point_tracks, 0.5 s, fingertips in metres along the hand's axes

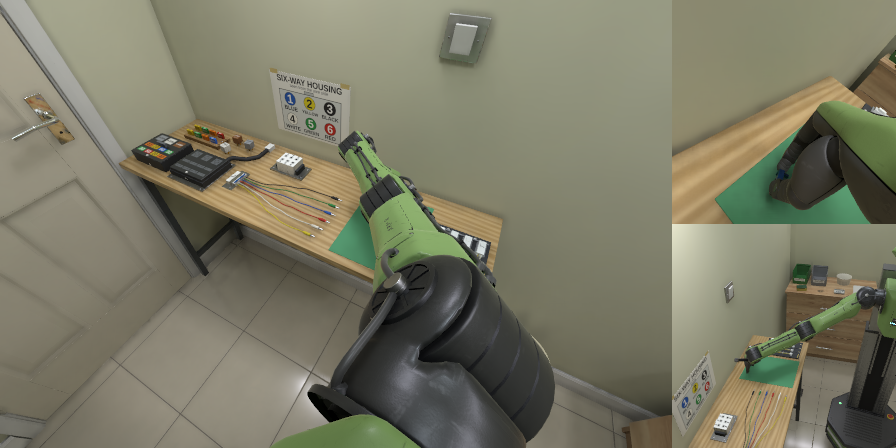R 157 -97 910, 2 56 83, 99 8 -8, 2, tips 15 35 124, 16 61 125, 7 44 66, -10 42 58. Head -55 48. Camera 1433, 0 -67 -74
0: (389.1, 165.9, 0.810)
1: (380.3, 192.7, 0.911)
2: (387.3, 193.2, 0.909)
3 thumb: (0.015, 0.035, 0.124)
4 index: (0.016, 0.061, 0.125)
5 middle: (0.007, 0.044, 0.066)
6 ring: (-0.010, 0.042, 0.058)
head: (-0.961, 0.839)

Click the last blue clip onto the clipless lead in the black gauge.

0: (391.5, 153.6, 0.778)
1: (382.4, 182.7, 0.878)
2: (388.9, 183.2, 0.877)
3 thumb: (0.016, 0.045, 0.121)
4 index: (0.018, 0.051, 0.122)
5 middle: (0.007, 0.045, 0.063)
6 ring: (-0.010, 0.043, 0.056)
